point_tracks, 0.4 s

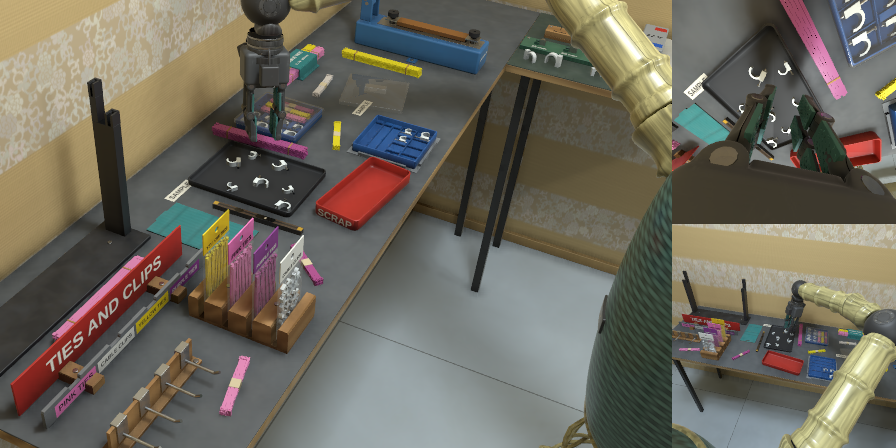R -134 -179 1472, -6 87 48, 96 -8 28, 32. Base. Camera 841, 8 -79 -60
0: (263.7, 62.6, 1.415)
1: (248.4, 126.5, 1.465)
2: (276.0, 125.2, 1.479)
base: (0.000, 0.000, 0.000)

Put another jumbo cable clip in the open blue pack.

0: (232.0, 76.8, 1.421)
1: (217.9, 141.5, 1.465)
2: (246.3, 142.0, 1.470)
